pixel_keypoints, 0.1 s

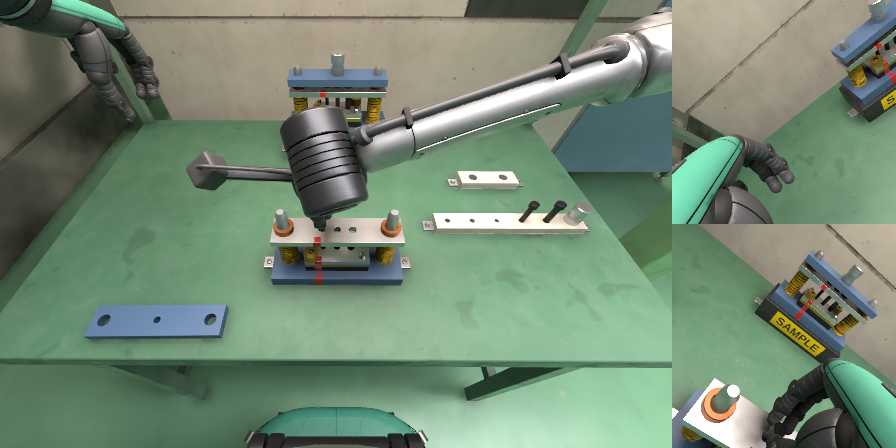R -22 -10 425, 0 60 80, 2 -80 60, 5, tips 15 36 124, 24 56 126, 6 57 125, -10 43 56, -22 42 51. L -282 -176 397, 0 62 78, 0 78 -62, 44, tips 15 -17 124, 24 -76 125, 6 -76 125, -10 -40 66, -21 -39 60. Base. Head 0 44. Camera 464, 0 -62 -78

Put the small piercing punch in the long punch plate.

R481400511484500513485485505t501510497i499494498m500495498r500499500l501499501 L240154499291329503309298496t500500500i500500500m500500500r500500500l500500500 B500500500
